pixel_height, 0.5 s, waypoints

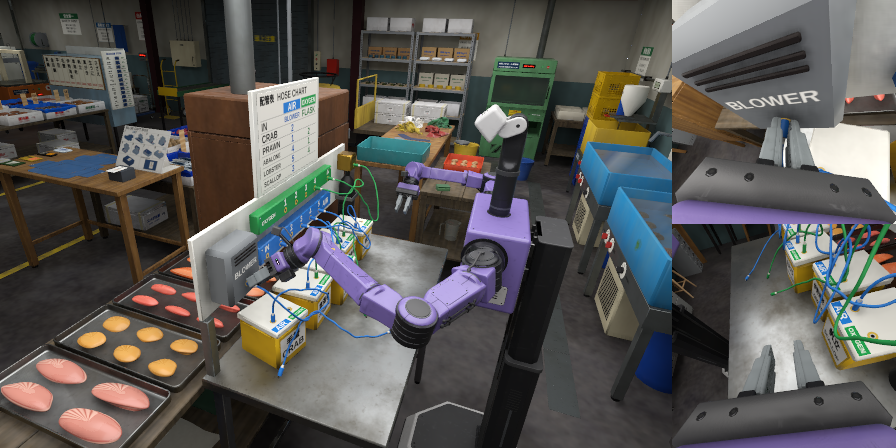R 305 702 1645, -35 64 -68, -89 -1 45, 28. L -211 637 959, -82 57 -3, 32 51 80, 12. Base. Camera 929, 1 43 90, 100 -3 0

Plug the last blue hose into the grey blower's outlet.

R401209228500500500500 L254281292500500500516 B500500500
